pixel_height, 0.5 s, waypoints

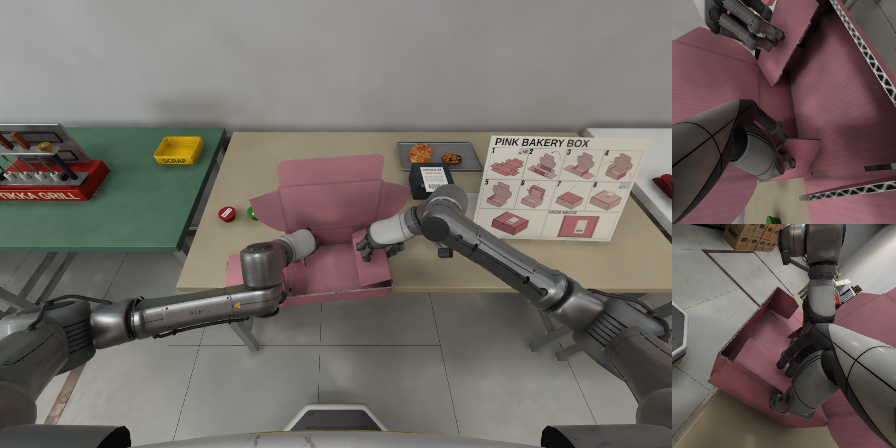R 110 644 401, -4 99 15, -100 -4 -5, 36, tips 14 22 134, 25 77 135, 6 72 133, -11 46 62. L -106 673 438, -29 81 50, -85 2 -52, 0, tips 17 -42 134, 29 -56 135, 2 -54 133, -11 -47 60. Base. Head 0 52. Camera 730, 0 79 62, 100 0 0

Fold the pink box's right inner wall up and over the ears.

R382256090495521535502t500502500i500501501m501506503r500498509 L297249054500501500501t503466483i491518491m503511494r500500500 B500500500
